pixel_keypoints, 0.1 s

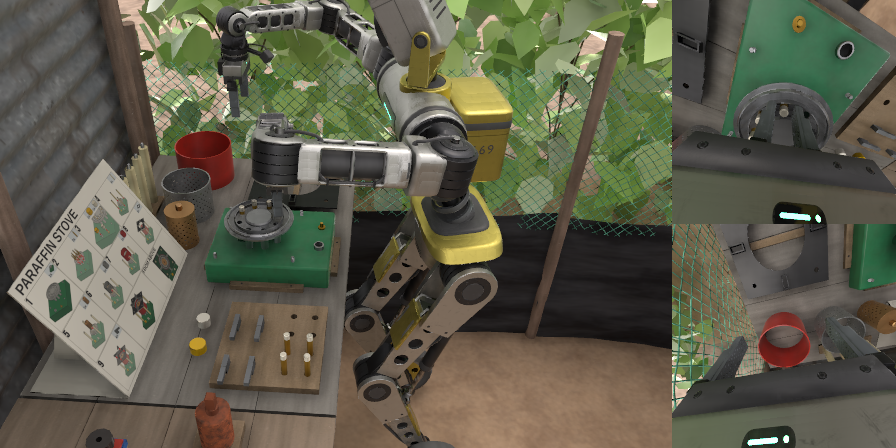R -248 -316 1591, 0 80 60, -7 60 -80, 110. L -134 -38 1425, 0 79 61, 12 60 -79, 23. Base. Camera 947, 0 -80 -60

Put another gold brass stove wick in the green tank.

L439403496
